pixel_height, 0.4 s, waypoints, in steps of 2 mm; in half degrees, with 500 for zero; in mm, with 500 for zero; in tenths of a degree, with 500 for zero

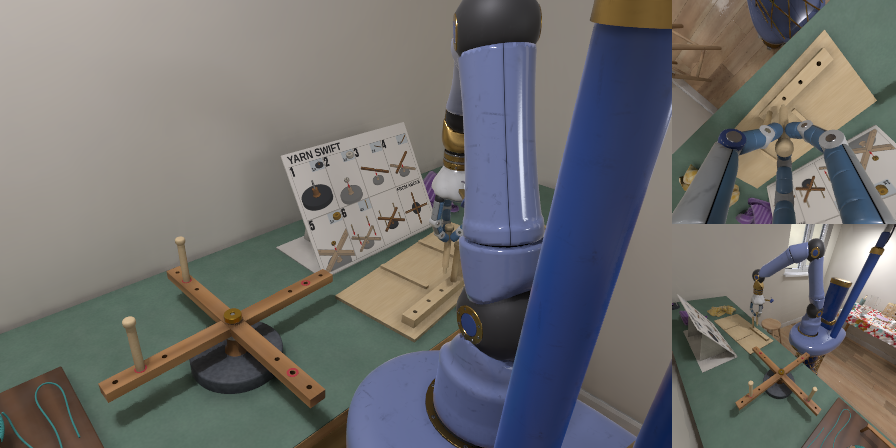R 233 482 864, 0 100 0, -88 0 48, 7, tips 0 -10 145, 9 5 146, -12 7 146. Base. Camera 1471, 0 47 88, 100 -1 0

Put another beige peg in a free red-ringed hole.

R402254503519500506514t500523485i470483474m529483476 B500500500
